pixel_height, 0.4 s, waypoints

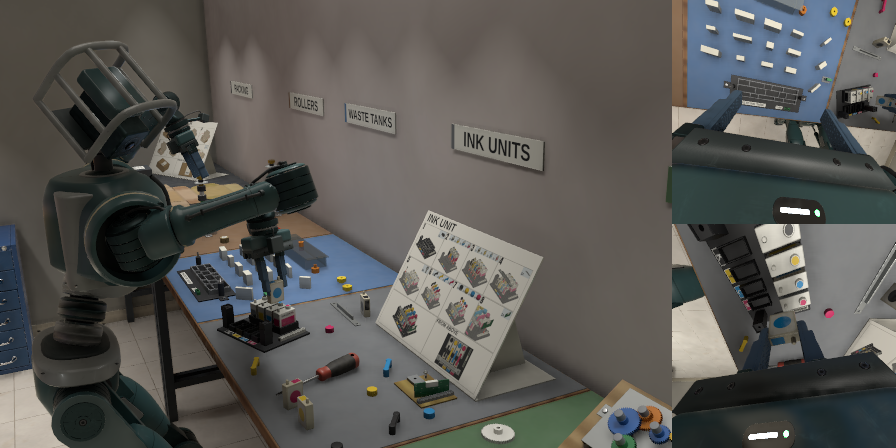R -165 575 1580, 13 98 -15, 77 0 64, 37. L -395 384 1978, 36 93 -1, 37 -16 -91, 110. Base. Camera 703, -1 27 96, 100 4 0

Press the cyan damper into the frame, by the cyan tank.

R251291114499493500488 L199172319 B500500500
